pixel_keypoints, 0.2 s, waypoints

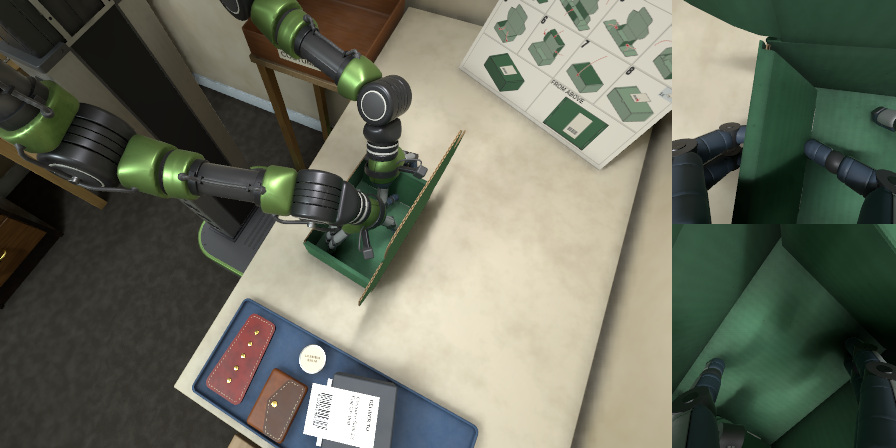R 58 28 728, 8 38 92, -97 22 0, 126, tips 0 -75 146, 12 74 147, -12 74 147. L 150 -79 762, 44 33 84, -47 88 -10, 36, tips 0 28 128, 12 -25 129, -12 -25 130. Base. Camera 706, -9 -37 -93

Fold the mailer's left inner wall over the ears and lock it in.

R523487521554508516495530520t500500500i500498501m500478506 L549408501560460501570433501t500496500i500500500m500501500 B500500500
